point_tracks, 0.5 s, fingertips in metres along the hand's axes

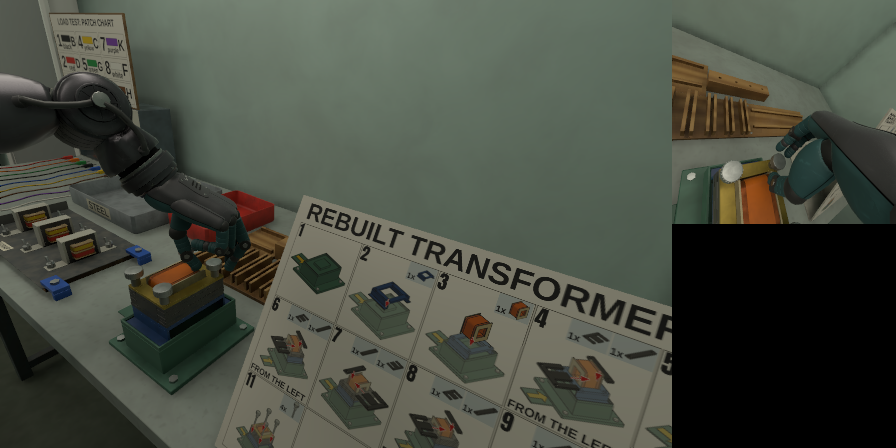R -178 52 489, -8 91 41, 96 -4 28, 30, tips 15 25 122, 24 70 123, 6 70 123, -8 31 78, -18 32 70. Base. Camera 402, 8 -90 -42
0: (205.6, 179.5, 0.439)
1: (193.2, 260.6, 0.482)
2: (230.1, 258.1, 0.496)
3 thumb: (0.015, 0.025, 0.122)
4 index: (0.024, 0.070, 0.123)
5 middle: (0.006, 0.070, 0.123)
6 ring: (-0.008, 0.031, 0.078)
7 little: (-0.018, 0.032, 0.070)
base: (0.000, 0.000, 0.000)

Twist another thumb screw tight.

0: (206.1, 180.4, 0.440)
1: (198.0, 261.0, 0.484)
2: (226.6, 259.0, 0.495)
3 thumb: (0.015, 0.031, 0.122)
4 index: (0.024, 0.062, 0.123)
5 middle: (0.006, 0.065, 0.123)
6 ring: (-0.008, 0.031, 0.077)
